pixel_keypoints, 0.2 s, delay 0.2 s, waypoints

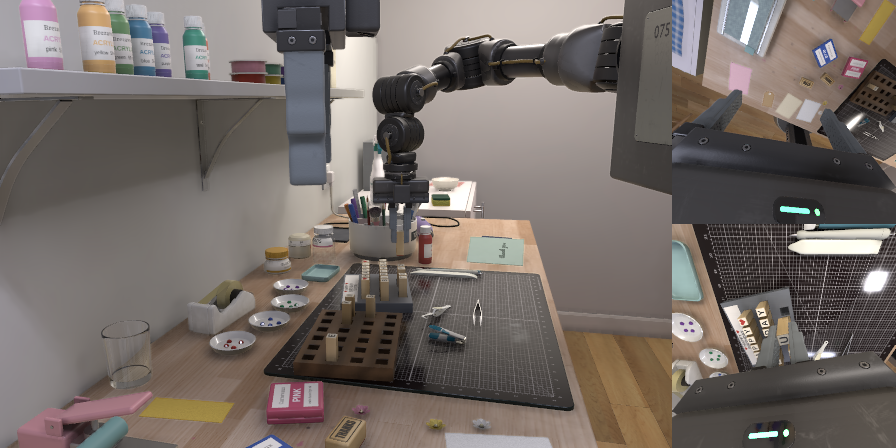R 132 25 1141, 2 98 21, 100 -1 -4, 14. L -15 -47 377, 2 98 22, 1 -22 98, 110. Base. Camera 1106, -2 -98 -22

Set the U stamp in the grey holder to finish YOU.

R563432501556518501570518501 L471127499 B501500500
